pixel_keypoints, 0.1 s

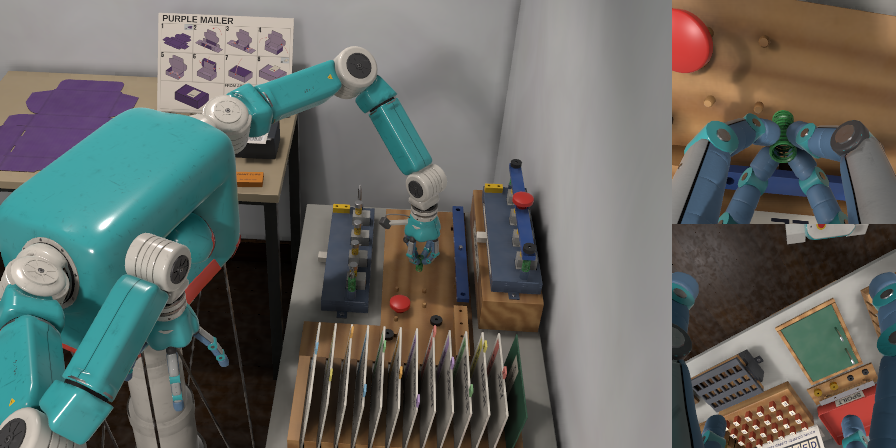R -245 219 1309, -1 78 62, 98 -12 16, 126, tips 0 -73 123, 72 0 123, 0 72 123, -72 0 123. L 197 78 2001, 0 79 62, -75 -41 52, 12, tips 0 12 123, 13 0 122, 0 -13 123, -12 0 123. Base. Camera 1388, 1 -78 -62

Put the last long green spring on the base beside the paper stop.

R331627500 L575462513568520511575524514t500491495i487500493m500515492r514500492
